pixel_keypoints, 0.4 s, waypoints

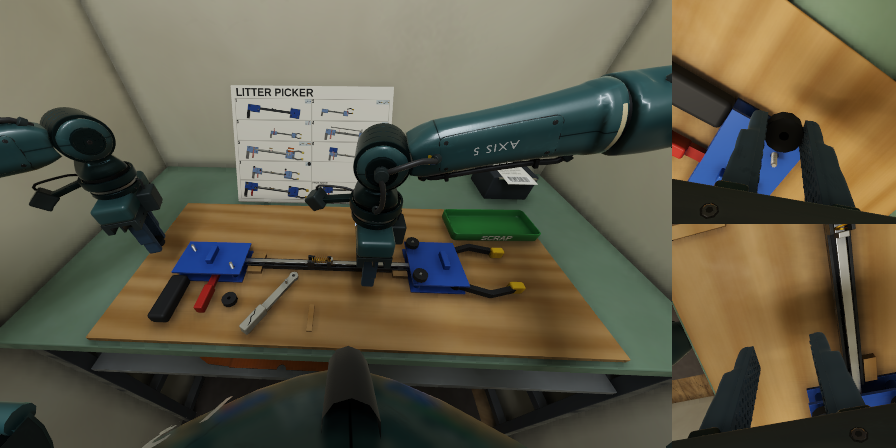R 53 76 429, 0 73 68, 4 -68 73, 38. L -349 31 480, 0 73 68, -31 -65 69, 25. Base. Head 2 43. Camera 441, 0 -73 -68

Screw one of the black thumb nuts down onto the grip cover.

R537486500 L319437536349509510349518549 B500500500
